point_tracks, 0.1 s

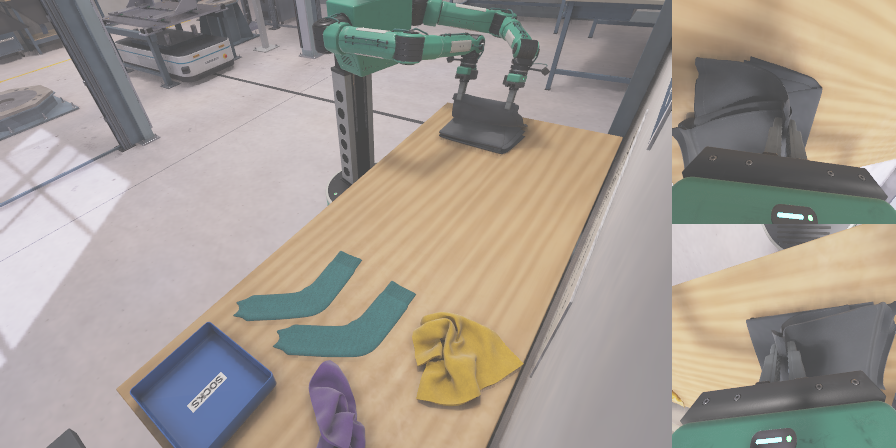R 541 -552 1596, -9 89 45, 62 -30 72, 11. L 700 -478 1488, -10 89 45, -62 30 -73, 8. Base. Camera 1646, -10 -74 -67
0: (466.5, 66.2, 1.542)
1: (458.1, 96.2, 1.585)
2: (460.8, 95.8, 1.607)
10: (517.2, 73.5, 1.435)
11: (506.7, 105.4, 1.478)
12: (508.6, 105.0, 1.498)
base: (0.000, 0.000, 0.000)

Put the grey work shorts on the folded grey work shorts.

0: (464.5, 72.1, 1.551)
1: (455.7, 101.6, 1.589)
2: (457.9, 101.6, 1.609)
10: (515.3, 79.6, 1.443)
11: (504.7, 111.0, 1.481)
12: (506.3, 111.0, 1.500)
